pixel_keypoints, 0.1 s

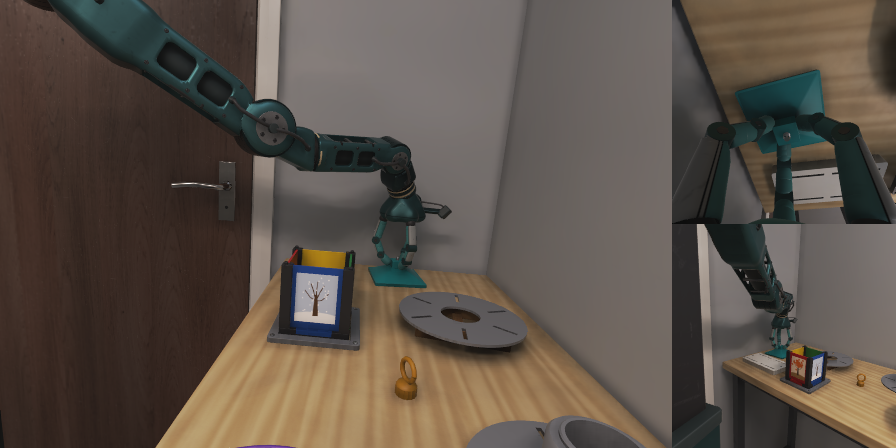R 139 82 855, -7 98 18, -66 9 -75, 27, tips 0 -22 152, 20 12 152, -18 10 152. Base. Camera 275, 7 -98 -19

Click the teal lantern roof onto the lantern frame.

R565475500563551493556554507t500521491i476486486m520488488 B500500500
